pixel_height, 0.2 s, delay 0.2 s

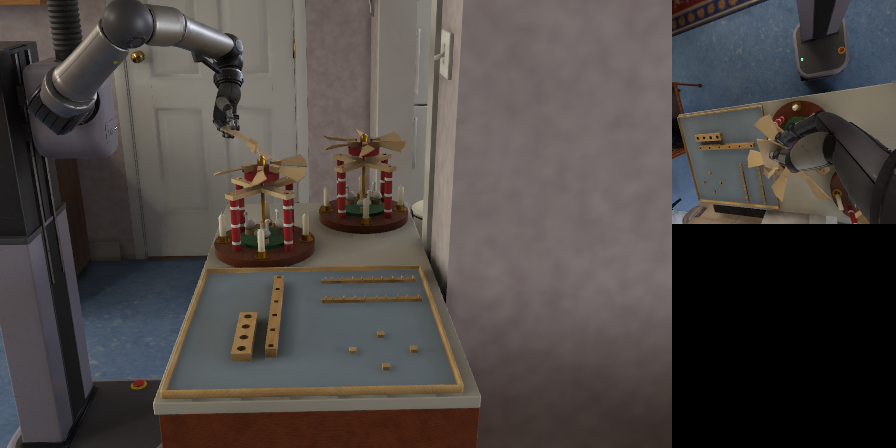R -224 321 1430, 38 37 -85, -38 90 22, 0, tips 13 34 104, 20 44 105, 6 45 105, -8 36 47. Base. Camera 598, 0 35 94, 100 1 0

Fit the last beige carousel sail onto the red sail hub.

R228135249444503480500t503515494i498491496m498493496r500500500
